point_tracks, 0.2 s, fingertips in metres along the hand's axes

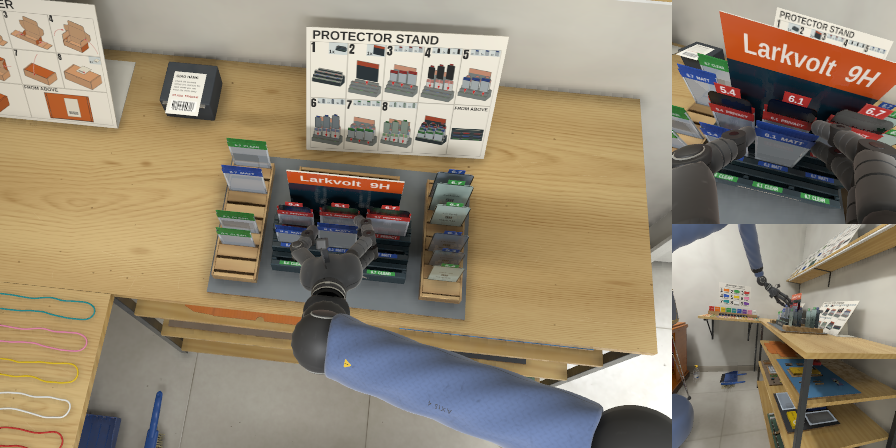R 1 15 1233, 7 -56 83, 99 -7 -14, 72, tips 0 -48 177, 15 45 178, -15 48 178. Base. Camera 2200, 0 -36 -93
0: (330.8, 268.7, 1.134)
1: (312.2, 232.5, 1.239)
2: (359.2, 229.0, 1.227)
3 thumb: (0.000, -0.048, 0.177)
4 index: (0.015, 0.045, 0.178)
5 middle: (-0.015, 0.048, 0.178)
base: (0.000, 0.000, 0.000)

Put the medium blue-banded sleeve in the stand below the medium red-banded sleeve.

0: (330.9, 269.3, 1.137)
1: (313.3, 233.0, 1.242)
2: (358.2, 229.7, 1.230)
3 thumb: (0.000, -0.046, 0.176)
5 middle: (-0.015, 0.044, 0.178)
